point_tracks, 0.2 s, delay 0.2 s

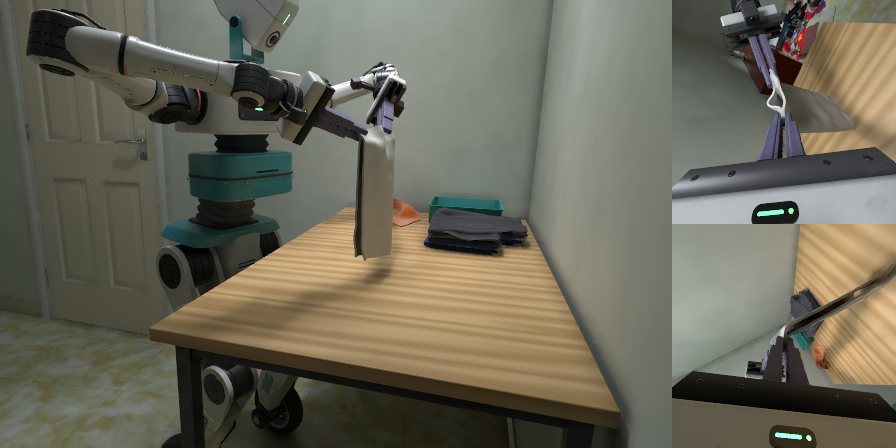R 48 -192 941, 77 20 61, -54 72 45, 6. L 112 -213 1027, -10 67 -73, -41 65 65, 6. Base. Camera 1120, 2 -98 -22
0: (312.3, 111.9, 0.868)
1: (361.3, 126.7, 0.936)
2: (354.3, 136.7, 0.947)
10: (384.7, 105.5, 1.115)
11: (381.1, 134.8, 1.035)
12: (386.5, 126.0, 1.019)
base: (0.000, 0.000, 0.000)

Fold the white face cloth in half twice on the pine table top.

0: (308.0, 118.9, 0.875)
1: (356.9, 133.0, 0.943)
2: (350.0, 143.0, 0.955)
10: (380.8, 110.8, 1.123)
11: (377.0, 140.1, 1.043)
12: (382.1, 131.8, 1.026)
